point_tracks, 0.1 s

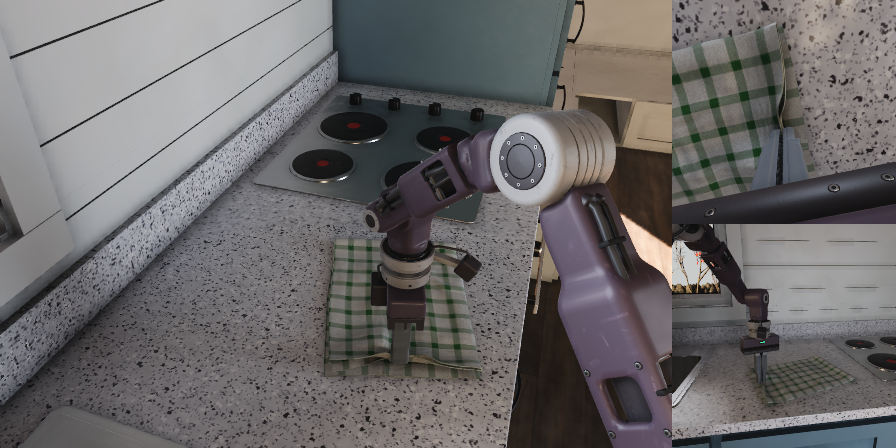R 93 187 822, 1 84 55, -5 55 -83, 3. Camera 642, -1 -83 -56
0: (403.5, 287.4, 0.756)
1: (398.5, 345.3, 0.831)
2: (399.2, 356.7, 0.812)

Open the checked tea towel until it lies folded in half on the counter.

0: (398.8, 290.0, 0.758)
1: (393.8, 347.8, 0.833)
2: (393.8, 357.9, 0.816)
